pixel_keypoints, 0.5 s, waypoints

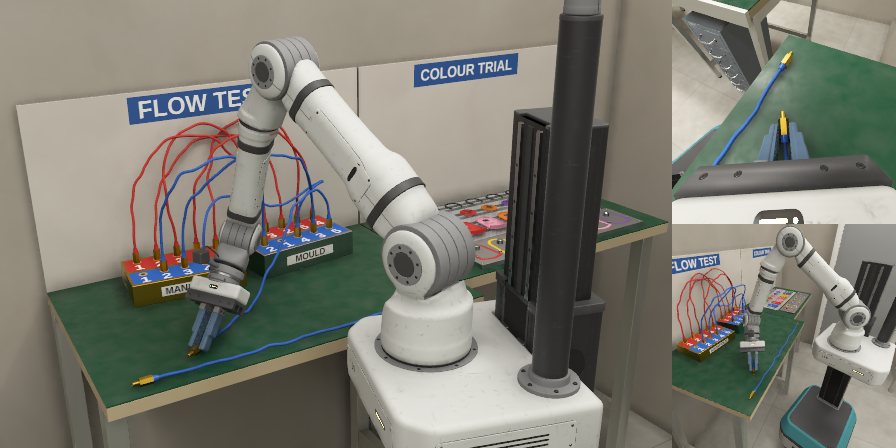R -257 225 1457, -31 91 -29, -88 -16 45, 14. Base. Camera 1532, -2 -94 -35

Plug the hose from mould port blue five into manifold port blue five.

R360518490356612516348610511 B500500500
